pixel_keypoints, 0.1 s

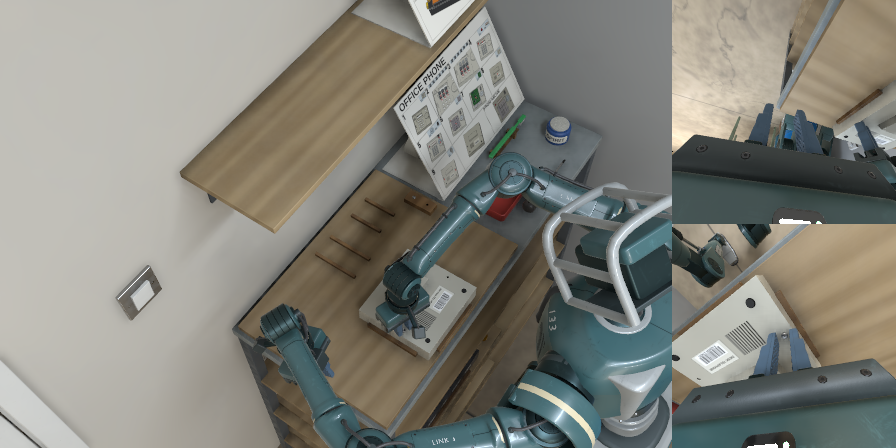R 150 230 1737, 8 56 83, -83 50 -25, 17. L -26 320 1596, 37 64 67, 45 -76 47, 30. Base. Camera 1639, -8 -56 -82

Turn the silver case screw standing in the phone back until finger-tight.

R565615500570642503562666497 L463685500 B500500500
